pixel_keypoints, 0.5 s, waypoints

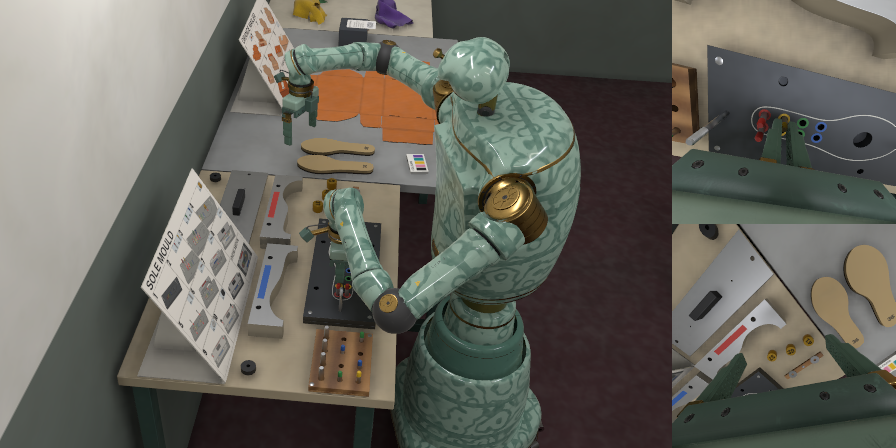R -98 -257 2078, -3 79 61, 53 -51 68, 110. L 9 124 1811, -4 79 61, 8 -61 79, 8. Base. Camera 1262, 4 -79 -61

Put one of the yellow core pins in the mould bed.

R464303500 L505518501503567504502585498 B500500500
